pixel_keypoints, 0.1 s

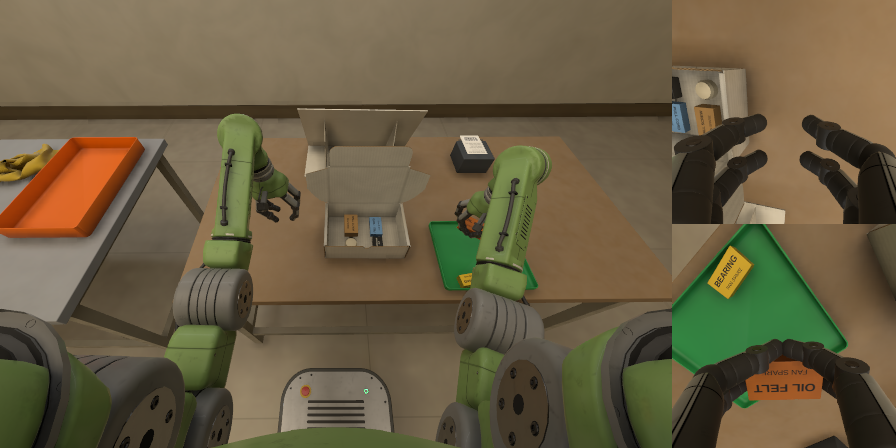R 380 12 716, 8 48 87, -80 -49 35, 0, tips 19 -7 145, 18 5 145, -18 41 147, -18 -41 146. L -143 -33 710, 17 56 81, -99 10 14, 30, tips 19 23 147, 18 -23 147, -18 -23 146, -18 23 146. Base. Head 0 55. Camera 734, 0 -57 -82

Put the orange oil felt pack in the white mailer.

R630464512618502512611497510t500505498i500493497m500489499r500511499 L431436500438482501458479499t500500500i500500500m500499500r500500500 B500500500 E500500
